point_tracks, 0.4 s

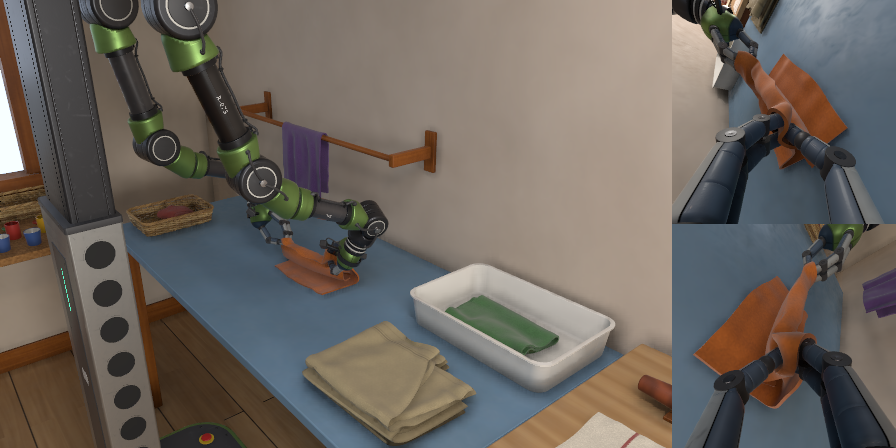R -12 103 1677, -39 22 90, 16 -94 30, 0, tips 0 -5 145, 12 6 147, -12 5 147. L -156 49 1820, 66 68 -33, -63 73 26, 0, tips 0 6 146, 12 -6 147, -12 -4 147. Base. Camera 811, -3 -93 -38
0: (348.3, 252.1, 1.570)
1: (330.3, 262.8, 1.674)
2: (331.5, 256.0, 1.680)
3: (0.000, -0.005, 0.145)
4: (0.012, 0.006, 0.147)
5: (-0.012, 0.005, 0.147)
10: (259.9, 212.4, 1.859)
11: (282.0, 241.2, 1.823)
12: (286.0, 236.5, 1.817)
13: (0.000, 0.006, 0.146)
14: (0.012, -0.006, 0.147)
15: (-0.012, -0.004, 0.147)
base: (0.000, 0.000, 0.000)

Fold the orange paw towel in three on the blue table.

0: (347.7, 253.2, 1.570)
1: (329.8, 264.3, 1.674)
2: (330.8, 257.5, 1.680)
3: (0.000, 0.024, 0.127)
4: (0.012, -0.019, 0.134)
5: (-0.012, -0.019, 0.134)
10: (259.3, 213.5, 1.859)
11: (281.2, 242.5, 1.823)
12: (285.1, 237.8, 1.817)
13: (0.000, -0.024, 0.127)
14: (0.012, 0.018, 0.133)
15: (-0.012, 0.020, 0.134)
